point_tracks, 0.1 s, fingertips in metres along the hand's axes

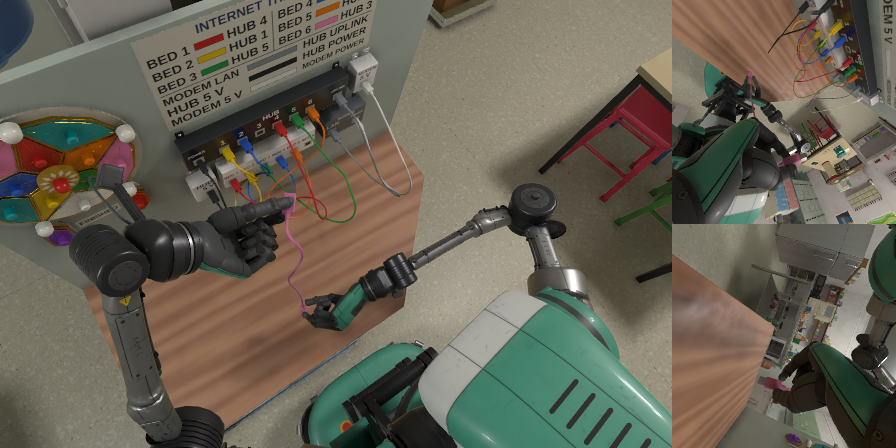R -60 190 968, -92 -5 38, -21 90 -39, 4, tips 15 34 125, 16 62 126, 6 43 74, -10 41 66, -22 39 60. L -69 -18 572, 87 -42 27, 10 -39 -91, 2, tips 18 -34 125, 16 -56 125, 7 -45 62, -10 -43 56, -22 -42 51. Base. Camera 1099, 9 -39 -92
0: (358.9, 314.9, 0.923)
1: (309.6, 302.5, 0.973)
2: (307.1, 312.8, 0.964)
3 thumb: (0.015, 0.034, 0.125)
4 index: (0.016, 0.062, 0.126)
5 middle: (0.006, 0.043, 0.074)
6 ring: (-0.010, 0.041, 0.066)
7 little: (-0.022, 0.039, 0.060)
10: (196.5, 248.6, 0.539)
11: (282.9, 205.8, 0.562)
12: (283.1, 212.7, 0.582)
13 thumb: (0.018, -0.034, 0.125)
14 index: (0.016, -0.056, 0.125)
15 middle: (0.007, -0.045, 0.062)
16 ring: (-0.010, -0.043, 0.056)
17 little: (-0.022, -0.042, 0.051)
base: (0.000, 0.000, 0.000)

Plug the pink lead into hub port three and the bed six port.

0: (358.9, 314.9, 0.923)
1: (309.4, 303.3, 0.972)
2: (307.3, 312.0, 0.965)
3 thumb: (0.017, 0.050, 0.119)
4 index: (0.018, 0.046, 0.120)
5 middle: (0.006, 0.043, 0.072)
6 ring: (-0.010, 0.041, 0.064)
7 little: (-0.021, 0.039, 0.058)
10: (196.5, 248.6, 0.539)
11: (282.9, 206.1, 0.562)
12: (283.1, 212.5, 0.581)
13 thumb: (0.019, -0.047, 0.121)
14 index: (0.018, -0.042, 0.120)
15 middle: (0.007, -0.045, 0.063)
16 ring: (-0.010, -0.044, 0.055)
17 little: (-0.021, -0.041, 0.051)
